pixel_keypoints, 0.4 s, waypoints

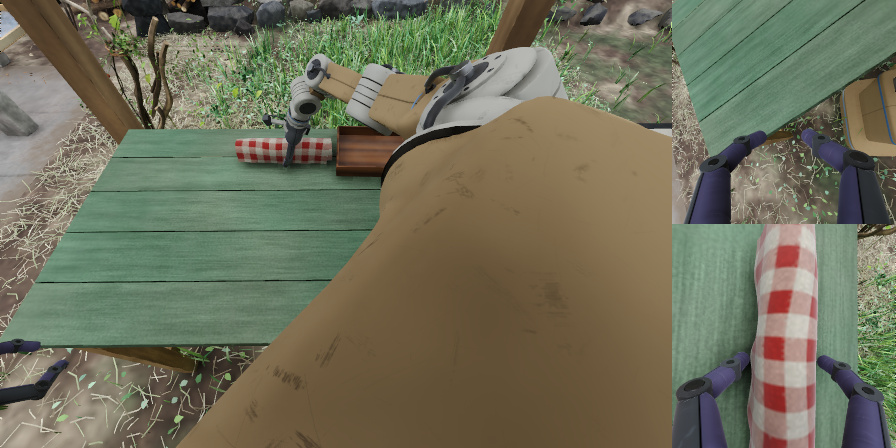R -153 -231 863, -35 29 89, 0 -95 31, 79, tips 0 -48 146, 0 47 147. L -483 220 457, 3 4 100, 85 52 -4, 40, tips 0 29 146, 0 -28 147. Base. Head -62 56. Camera 1425, 0 -55 -84

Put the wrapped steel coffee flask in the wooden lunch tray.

R459353499449401506451375493t500514500i500486500 L120762500224713500193682501t500500500i500500500 B500500500 E501500
